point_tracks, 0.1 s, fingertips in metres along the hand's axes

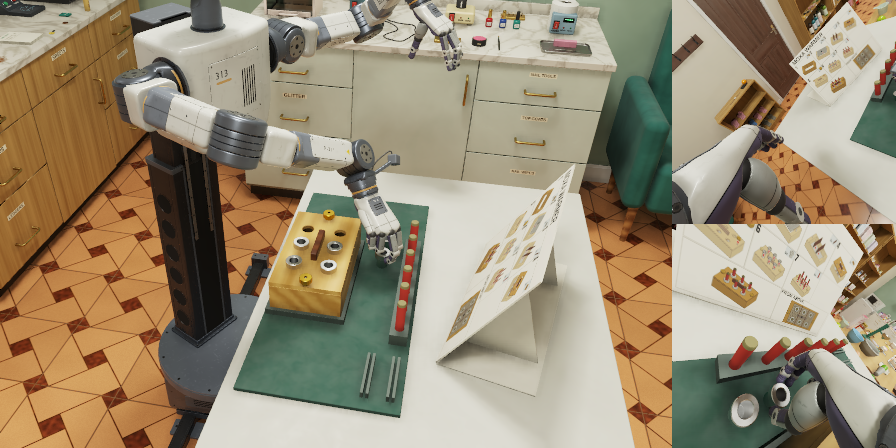R 106 61 1463, -2 81 59, 56 49 -66, 33, tips 15 23 125, 24 70 125, 7 74 126, -10 40 66, -21 39 60. L 244 -419 1655, -2 81 58, -78 -37 50, 96, tips 15 12 123, 21 -106 124, 4 -106 125, -13 -107 122, -28 -104 102. Base. Camera 1810, 2 -81 -58
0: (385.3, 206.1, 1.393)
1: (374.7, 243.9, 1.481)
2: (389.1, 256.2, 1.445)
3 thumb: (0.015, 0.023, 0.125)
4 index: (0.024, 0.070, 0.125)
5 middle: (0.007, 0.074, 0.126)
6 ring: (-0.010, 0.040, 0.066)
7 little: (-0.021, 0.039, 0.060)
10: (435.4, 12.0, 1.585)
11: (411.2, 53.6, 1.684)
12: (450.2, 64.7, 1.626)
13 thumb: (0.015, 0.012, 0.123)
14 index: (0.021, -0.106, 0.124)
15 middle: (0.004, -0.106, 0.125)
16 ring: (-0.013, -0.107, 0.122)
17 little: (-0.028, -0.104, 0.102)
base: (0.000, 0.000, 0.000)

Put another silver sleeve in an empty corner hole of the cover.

0: (385.3, 206.2, 1.393)
1: (375.2, 244.4, 1.479)
2: (388.6, 255.7, 1.447)
3 thumb: (0.015, 0.026, 0.125)
4 index: (0.024, 0.067, 0.125)
5 middle: (0.007, 0.069, 0.125)
6 ring: (-0.010, 0.040, 0.065)
10: (435.3, 12.0, 1.585)
11: (411.1, 53.6, 1.684)
12: (450.1, 64.7, 1.626)
